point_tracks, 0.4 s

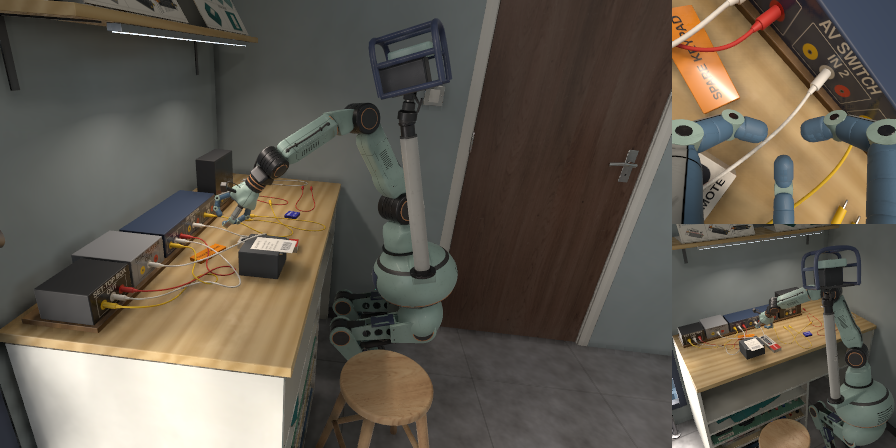R -355 -8 1257, -66 71 25, -18 -48 86, 32, tips 0 -24 132, 21 12 133, -21 12 133. Base. Camera 569, 7 -92 -39
0: (245.9, 193.1, 1.227)
1: (222.5, 224.5, 1.235)
2: (223.5, 216.6, 1.280)
3: (0.000, -0.024, 0.132)
4: (0.021, 0.012, 0.133)
5: (-0.021, 0.012, 0.133)
base: (0.000, 0.000, 0.000)

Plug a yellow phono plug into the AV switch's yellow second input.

0: (259.8, 184.7, 1.302)
1: (239.9, 214.5, 1.325)
2: (240.7, 206.1, 1.367)
4: (0.022, 0.012, 0.133)
